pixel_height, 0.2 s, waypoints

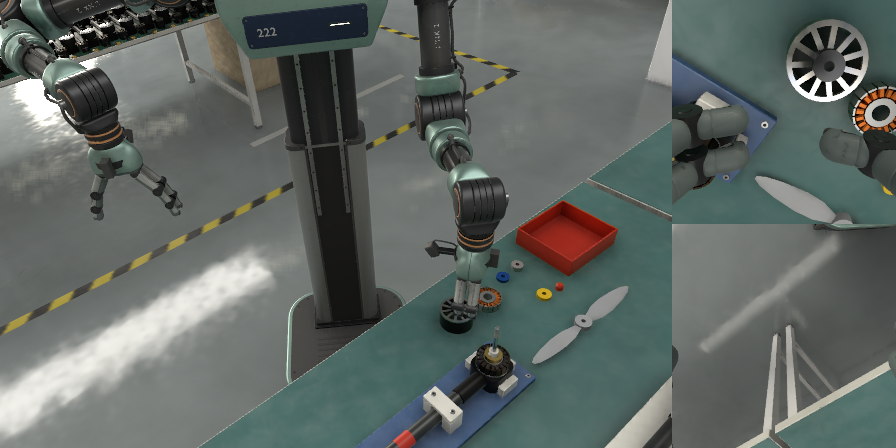R -432 574 782, 0 100 0, 100 0 4, 126, tips 0 -75 146, 12 74 147, -12 74 147. L 176 759 668, 0 100 0, 36 0 93, 38, tips 0 28 129, 12 -27 131, -12 -27 131. Base. Camera 868, -6 64 77, 100 10 0

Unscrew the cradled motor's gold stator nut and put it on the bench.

R136208294500500500500 L477301136500552500500t500500500i500500500m500500500 B500500500
